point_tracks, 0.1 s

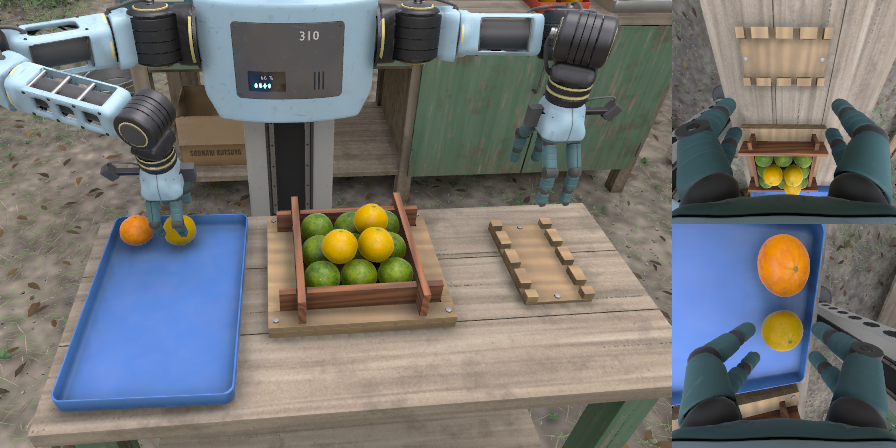R -285 -17 958, -5 60 80, -9 -80 60, 58, tips 19 -37 131, 19 37 131, -19 37 131, -19 -37 131. L 324 -78 867, -3 76 65, 10 65 -75, 100, tips 19 58 131, 19 -58 131, -19 -58 131, -19 58 131. Base. Camera 692, 3 -76 -65
0: (158.9, 166.5, 0.862)
1: (170.9, 231.0, 0.935)
2: (174.9, 196.1, 0.981)
3: (0.019, -0.037, 0.131)
4: (0.019, 0.037, 0.131)
5: (-0.019, 0.037, 0.131)
6: (-0.019, -0.037, 0.131)
10: (560.9, 106.1, 0.789)
11: (553.5, 196.8, 0.822)
12: (524.7, 153.1, 0.912)
13: (0.019, 0.058, 0.131)
14: (0.019, -0.058, 0.131)
15: (-0.019, -0.058, 0.131)
16: (-0.019, 0.058, 0.131)
base: (0.000, 0.000, 0.000)

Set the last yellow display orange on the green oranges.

0: (160.9, 171.3, 0.869)
1: (172.8, 232.8, 0.944)
2: (176.3, 202.1, 0.985)
3: (0.019, -0.032, 0.131)
4: (0.019, 0.032, 0.131)
5: (-0.019, 0.032, 0.131)
6: (-0.019, -0.032, 0.131)
10: (560.8, 106.0, 0.789)
11: (553.4, 196.6, 0.822)
12: (524.7, 153.0, 0.912)
13: (0.019, 0.057, 0.131)
